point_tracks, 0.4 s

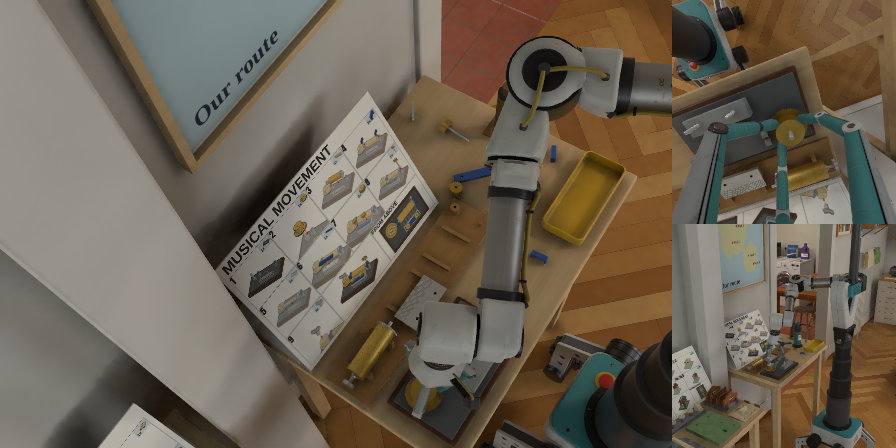R 159 280 1277, 3 46 89, -100 8 0, 34, tips 0 -16 198, 26 14 200, -23 10 199. Base. Camera 2134, -12 -45 -88
0: (434.0, 367.0, 1.171)
1: (444.1, 386.2, 1.278)
2: (412.3, 388.8, 1.277)
3: (0.000, -0.016, 0.198)
4: (0.026, 0.014, 0.200)
5: (-0.023, 0.010, 0.199)
base: (0.000, 0.000, 0.000)

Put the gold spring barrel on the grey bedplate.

0: (434.1, 367.1, 1.173)
1: (445.6, 386.1, 1.279)
2: (411.2, 388.9, 1.279)
3: (0.000, -0.019, 0.197)
4: (0.028, 0.015, 0.200)
5: (-0.024, 0.011, 0.199)
